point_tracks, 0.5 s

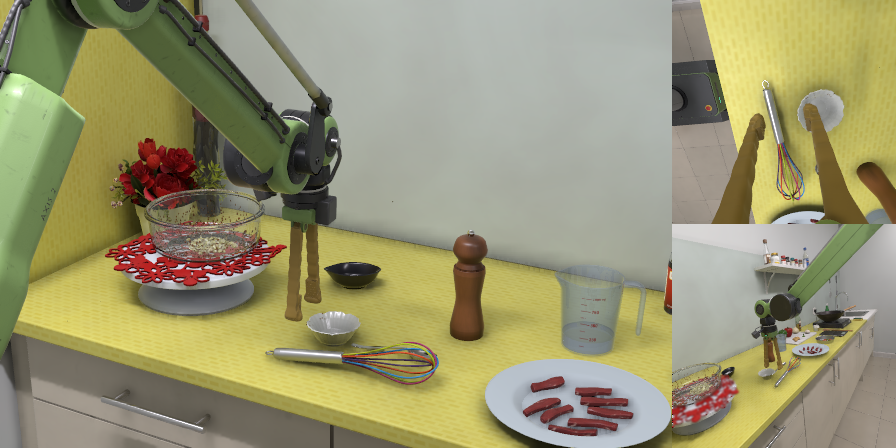R -49 117 1639, -2 94 35, 38 -31 87, 56. Camera 1631, 0 -94 -34
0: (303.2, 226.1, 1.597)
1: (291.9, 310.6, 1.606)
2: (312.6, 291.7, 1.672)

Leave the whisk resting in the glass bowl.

0: (275.1, 235.1, 1.590)
1: (280.7, 319.5, 1.595)
2: (297.8, 303.6, 1.650)
